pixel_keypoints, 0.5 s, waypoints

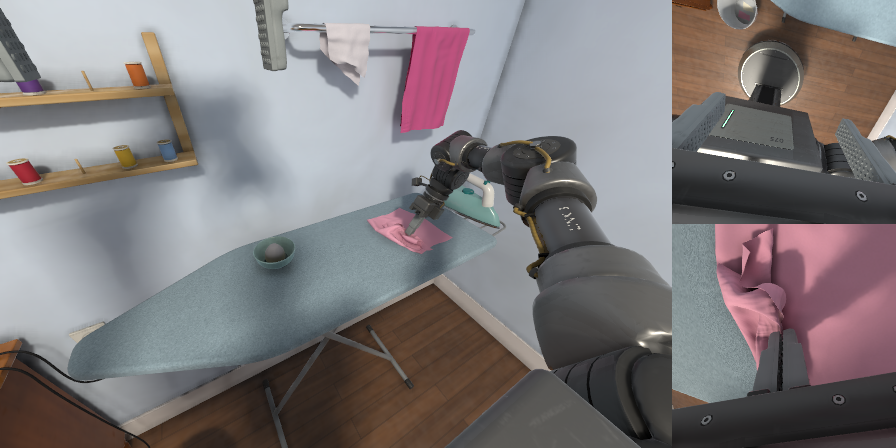R 237 22 802, -40 79 47, 70 -6 71, 2. L -93 -93 133, 0 81 58, 88 -28 39, 110. Camera 1392, 0 -81 -58

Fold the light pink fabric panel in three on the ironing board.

R594463499569510491576508510 L139029498
